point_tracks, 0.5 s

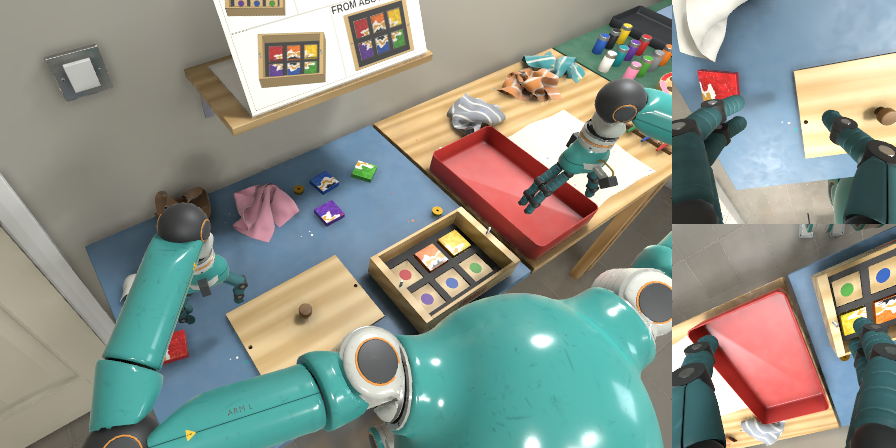R 456 -54 918, -4 62 78, -97 18 -19, 126, tips 0 -75 146, 12 74 147, -12 74 147. L -229 152 842, -3 63 78, 93 -27 25, 75, tips 0 47 146, 12 -45 147, -12 -45 147. Base. Camera 862, 3 -63 -78
0: (586.2, 152.5, 0.825)
1: (589.2, 190.4, 0.932)
2: (526.8, 202.5, 0.905)
3: (0.000, -0.075, 0.146)
4: (0.012, 0.074, 0.147)
5: (-0.012, 0.074, 0.147)
10: (199.1, 268.8, 0.748)
11: (237.5, 296.1, 0.854)
12: (186.8, 312.1, 0.830)
13: (0.000, 0.047, 0.146)
14: (0.012, -0.045, 0.147)
15: (-0.012, -0.045, 0.147)
base: (0.000, 0.000, 0.000)

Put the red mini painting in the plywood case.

10: (154.0, 295.9, 0.751)
11: (198.0, 320.9, 0.855)
12: (145.7, 335.8, 0.833)
14: (0.012, -0.046, 0.147)
15: (-0.012, -0.046, 0.147)
